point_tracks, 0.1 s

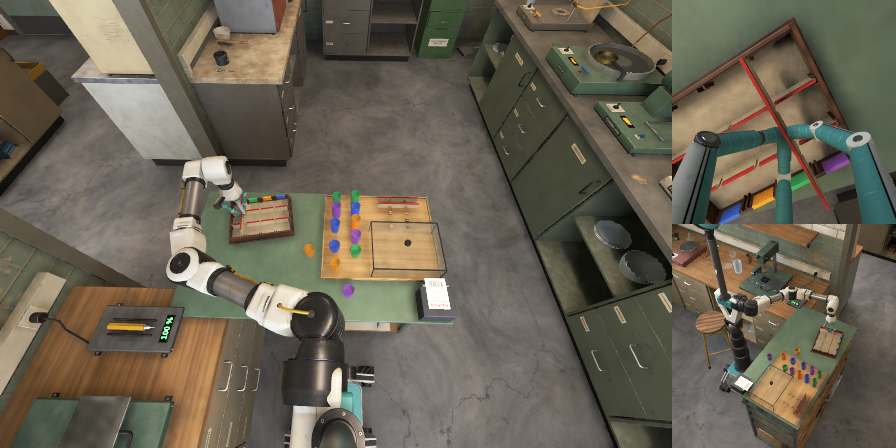R -403 -50 1165, -2 47 88, -63 -69 36, 0, tips 0 -4 199, 7 5 199, -4 3 199. Base. Head -88 58. Camera 1050, 0 -52 -85
0: (233.1, 195.8, 1.059)
1: (243.1, 212.9, 1.161)
2: (240.8, 209.8, 1.168)
3: (0.000, -0.004, 0.199)
4: (0.007, 0.005, 0.199)
5: (-0.004, 0.003, 0.199)
base: (0.000, 0.000, 0.000)
head: (-1.537, 1.013)

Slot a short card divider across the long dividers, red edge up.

0: (233.4, 195.8, 1.059)
1: (244.2, 214.2, 1.158)
2: (240.0, 208.6, 1.171)
3: (0.000, 0.010, 0.193)
4: (-0.013, -0.008, 0.190)
5: (0.014, -0.008, 0.190)
head: (-1.536, 1.013)
